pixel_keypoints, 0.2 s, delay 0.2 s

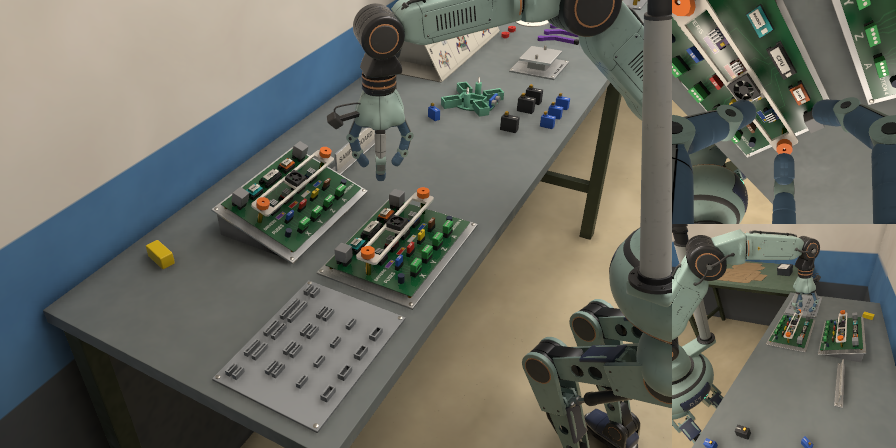R 82 -111 1273, 5 81 58, 3 -58 81, 50, tips 0 -33 147, 29 17 147, -29 17 146. Base. Camera 820, -6 -81 -59

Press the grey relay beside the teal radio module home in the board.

R553311520554411521554385517t500500500i500500500m500500500 B500500500
